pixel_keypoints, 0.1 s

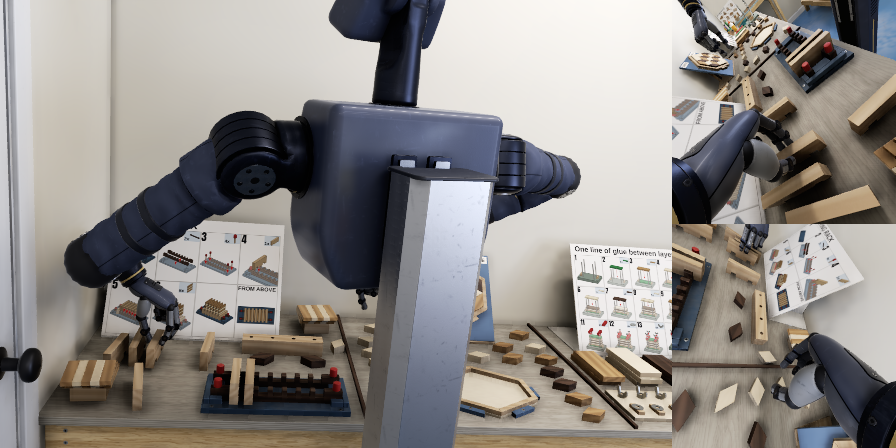R 88 194 1440, -8 97 22, -91 -16 38, 15, tips 15 26 124, 15 68 126, 6 43 74, -10 40 66, -21 39 59. L -396 252 1348, -9 97 22, -99 -8 -8, 13, tips 15 -31 124, 24 -59 125, 7 -59 125, -10 -40 65, -21 -39 59. Base. Camera 1491, 9 -97 -22

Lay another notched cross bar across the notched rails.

R541548500542622501530618499t500500500i500500500m500500500r500500500l500500500 L329582481322660481332661481t502481494i498508497m499509496r500500497l501499497 B500500500
